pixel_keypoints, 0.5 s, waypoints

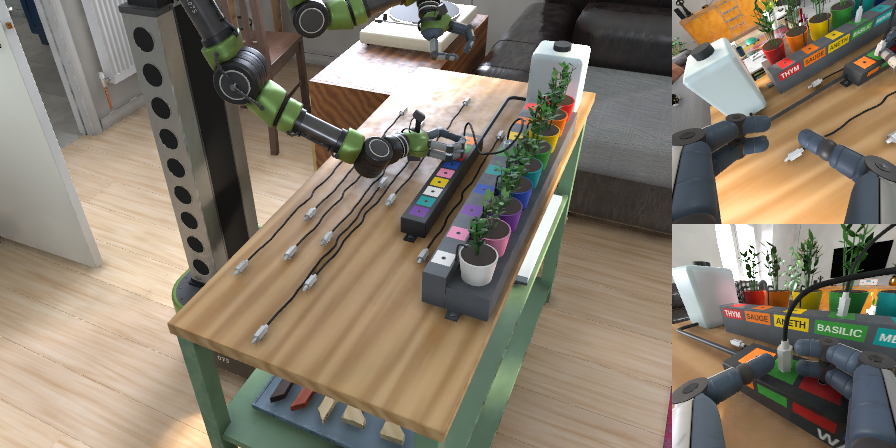R 305 -197 1499, 100 -2 2, 3 55 -83, 19, tips 0 -17 128, 12 19 131, -12 19 131. L 343 -454 1686, 63 75 -17, -77 62 -15, 27, tips 0 23 129, 12 -21 131, -12 -22 130. Base. Camera 1627, -6 -79 -61

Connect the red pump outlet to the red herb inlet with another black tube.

R546332457594339471597351465t500495502i500503499m500503500 L596201500618256500633239500t500500500i500500500m500500500 B500500500
